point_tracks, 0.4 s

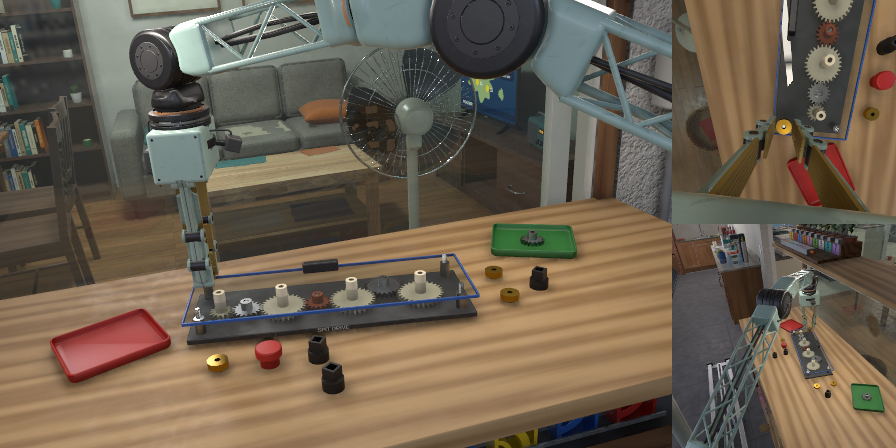R -216 71 1032, 7 93 37, 2 36 -93, 33. Base. Camera 495, -7 -93 -36
0: (192.5, 197.6, 0.988)
1: (206.4, 259.4, 1.057)
2: (200.9, 273.4, 1.007)
base: (0.000, 0.000, 0.000)

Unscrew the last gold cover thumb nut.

0: (192.3, 198.0, 0.989)
1: (204.6, 263.9, 1.043)
2: (202.5, 269.3, 1.024)
